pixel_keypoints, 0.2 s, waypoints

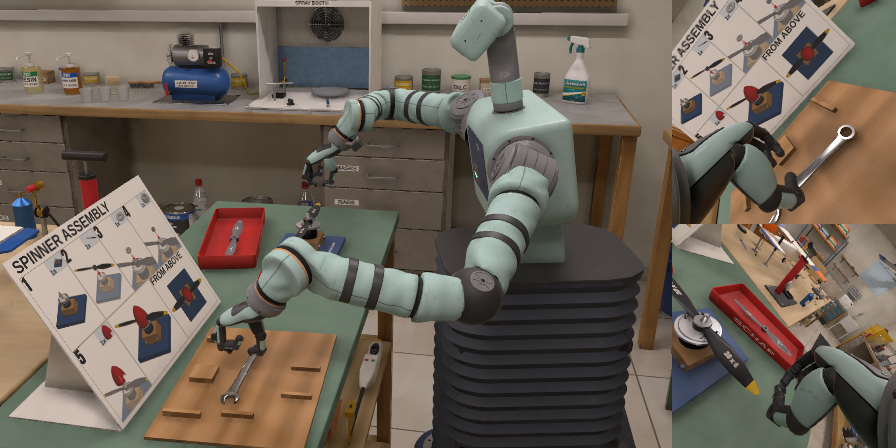R -41 -92 1787, 1 93 37, -100 -1 6, 3, tips 15 27 91, 15 48 92, 5 37 53. L -158 218 1198, 1 93 37, 98 7 -19, 14, tips 14 -21 90, 14 -58 92, 5 -37 62. Base. Camera 683, -1 -93 -36

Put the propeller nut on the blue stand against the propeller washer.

R478375482483446483477447481t501504498i501496498m500500500 L400597500415696500393693500t500501500i499500500m500500500 B500500500
